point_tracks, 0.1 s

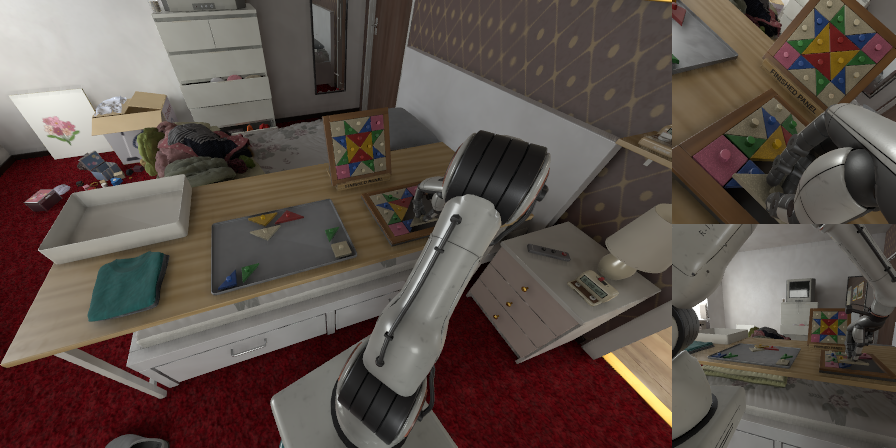R 321 -35 937, -3 67 74, -51 -65 56, 5, tips 21 52 176, 34 78 178, 9 79 178, -14 59 86, -30 57 77. Base. Camera 728, 0 -69 -72
0: (433.1, 188.3, 0.847)
1: (425.1, 215.7, 0.929)
2: (420.2, 211.3, 0.944)
3: (0.021, 0.052, 0.176)
4: (0.034, 0.078, 0.178)
5: (0.009, 0.079, 0.178)
6: (-0.014, 0.059, 0.086)
7: (-0.030, 0.057, 0.077)
base: (0.000, 0.000, 0.000)

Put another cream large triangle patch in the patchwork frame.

0: (434.5, 188.9, 0.850)
1: (426.2, 215.7, 0.933)
2: (422.4, 212.2, 0.945)
3: (0.021, 0.055, 0.175)
4: (0.033, 0.076, 0.178)
5: (0.009, 0.077, 0.177)
6: (-0.014, 0.059, 0.085)
